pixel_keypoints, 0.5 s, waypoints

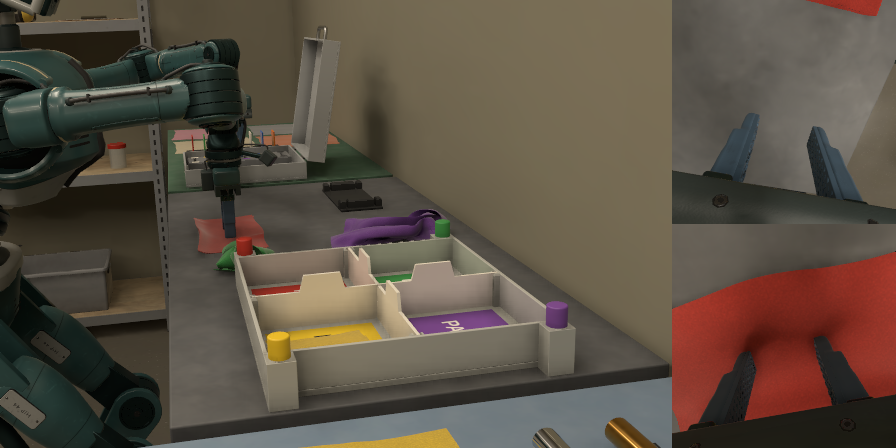R -204 6 1537, 3 96 26, 20 25 -95, 53. L -235 -156 1742, 2 97 25, -98 7 -18, 44. Base. Camera 401, -4 -97 -25

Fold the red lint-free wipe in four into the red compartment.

R389413500392499499394513502 L388308500377393500406390500 B500501499
